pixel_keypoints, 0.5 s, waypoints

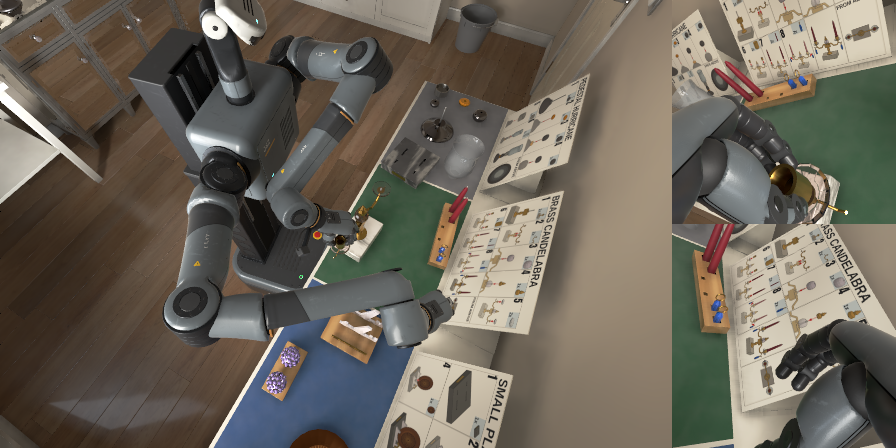R 205 209 762, 0 46 89, 89 -40 21, 60, tips 16 8 124, 27 85 124, 6 85 125, -13 40 66. L 12 46 878, 1 45 89, -97 21 -9, 21, tips 17 -27 124, 25 -66 125, 6 -65 124, -14 -43 56. Base. Camera 996, 0 -45 -89

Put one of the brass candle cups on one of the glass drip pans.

R598611500570641500598618500t500500500i500500500m500500500r500500500 L504495501500518509506527496t501488496i500506499m500506498r500501500 B500500500
